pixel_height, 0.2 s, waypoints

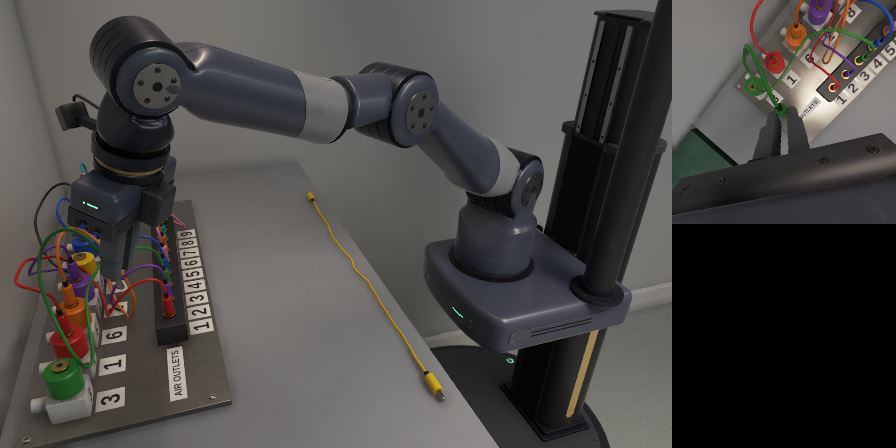R -237 313 486, -31 95 8, 24 0 97, 11. Base. Camera 498, 0 48 88, 100 0 0

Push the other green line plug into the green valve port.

R079295160507500527489 B500500500
